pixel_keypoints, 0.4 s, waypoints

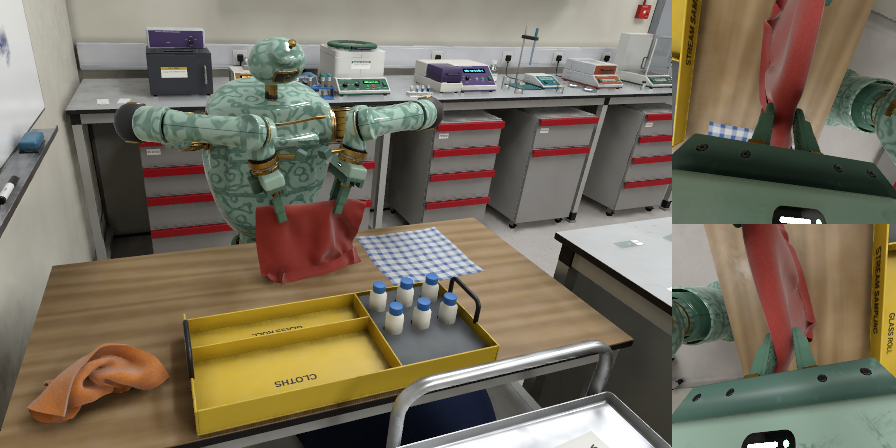R -134 -23 1180, 19 83 53, 39 43 -81, 24. L -2 -45 1234, -30 90 33, -40 -43 81, 26. Base. Camera 1462, 5 -90 -44

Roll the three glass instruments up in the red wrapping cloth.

R429412500439473497444483502 L512400499495462497501471502 B499500500
